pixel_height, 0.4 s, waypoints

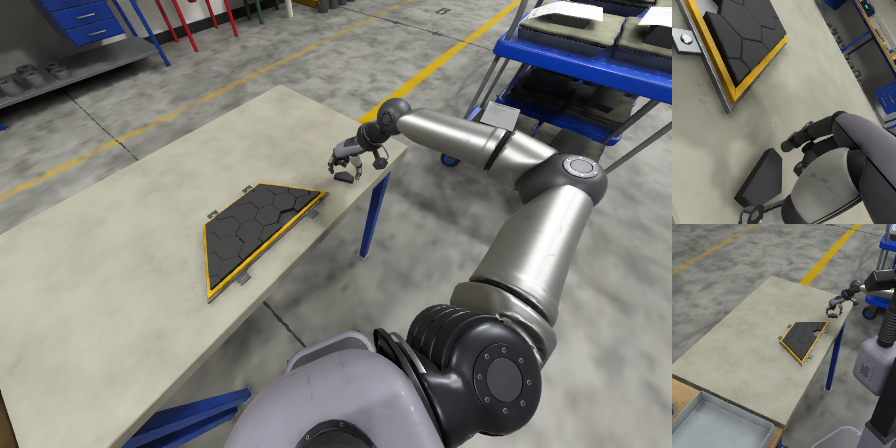R 23 448 445, 0 100 0, -95 0 30, 40, tips 12 3 104, 12 76 105, 5 37 62, -8 34 56. Base. Head -21 58. Camera 474, 0 85 53, 100 0 0

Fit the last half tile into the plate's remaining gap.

R343175016500499500491t500506500i500494500m500500500r500500500 B500500500 E500500
